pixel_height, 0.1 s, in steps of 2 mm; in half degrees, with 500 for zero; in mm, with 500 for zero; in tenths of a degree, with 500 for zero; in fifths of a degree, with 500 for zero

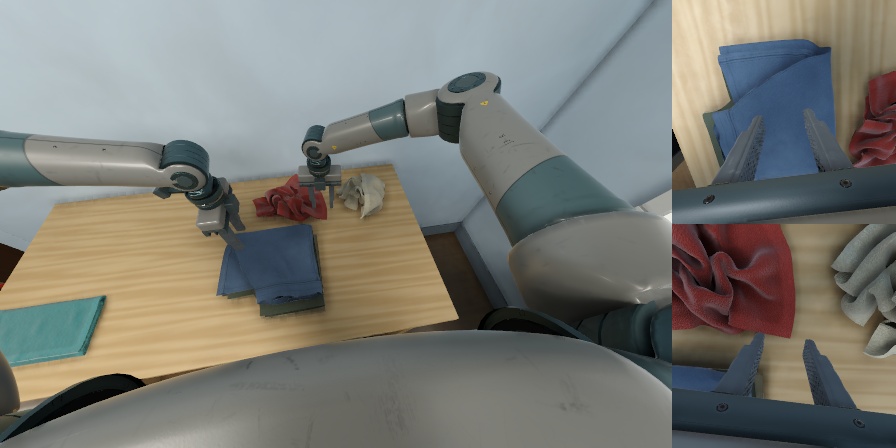R -47 642 492, 1 100 -1, 100 -1 3, 51. L -267 543 303, 0 100 0, -17 0 99, 50. Base. Head -9 57. Camera 1525, 0 84 54, 100 0 0

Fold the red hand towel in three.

R321203441500501500500 L238236491 B500500500
